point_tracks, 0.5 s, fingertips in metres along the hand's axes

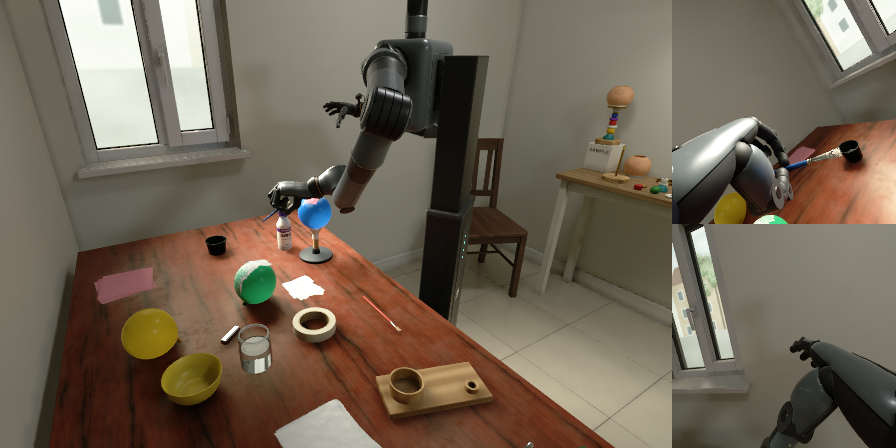R -28 -478 1722, -82 56 15, -33 -66 67, 96, tips 17 -36 107, 32 130 106, 6 131 107, -20 131 104. L -179 -43 1157, -52 72 45, 85 46 25, 0, tips 16 -36 107, 24 -52 108, 6 -45 63, -14 -43 56. Base. Camera 648, -1 -92 -40
0: (350.5, 101.8, 1.705)
1: (332.9, 124.0, 1.683)
2: (324.8, 111.9, 1.761)
3 thumb: (0.017, -0.036, 0.107)
4 index: (0.032, 0.130, 0.106)
5 middle: (0.006, 0.131, 0.107)
6 ring: (-0.020, 0.131, 0.104)
10: (294.8, 178.4, 1.102)
11: (279.2, 210.5, 1.159)
12: (273.4, 207.5, 1.154)
13 thumb: (0.016, -0.036, 0.107)
14 index: (0.024, -0.052, 0.108)
15 middle: (0.006, -0.045, 0.063)
16 ring: (-0.014, -0.043, 0.056)
base: (0.000, 0.000, 0.000)

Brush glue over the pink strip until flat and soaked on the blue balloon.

0: (350.5, 101.9, 1.705)
1: (332.9, 124.0, 1.683)
2: (324.8, 111.9, 1.762)
3 thumb: (0.016, -0.037, 0.105)
4 index: (0.032, 0.129, 0.107)
10: (257.7, 159.5, 1.151)
11: (255.3, 196.4, 1.199)
12: (249.1, 194.7, 1.200)
13 thumb: (0.017, -0.040, 0.106)
14 index: (0.024, -0.047, 0.105)
16 ring: (-0.014, -0.043, 0.057)
